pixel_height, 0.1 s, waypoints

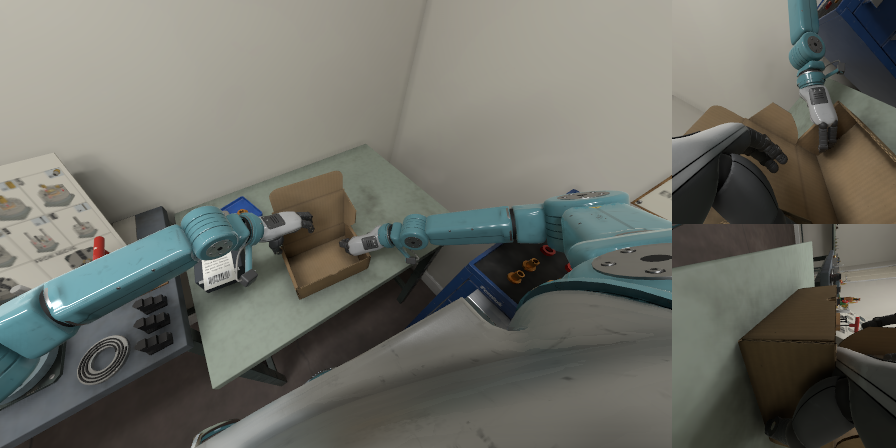R 49 597 391, -27 74 61, -92 -2 -39, 4, tips 14 35 124, 20 53 123, 4 55 123. L -104 467 317, 6 96 26, -77 21 -60, 78, tips 15 0 124, 21 -93 125, 4 -93 126. Base. Head -26 52. Camera 615, 0 79 62, 100 0 0

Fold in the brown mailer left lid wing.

R350244009499499499496t504524490i500489495m500497498 L293234168501485498494t501496500i500503500m500502500 B500500500 E501502
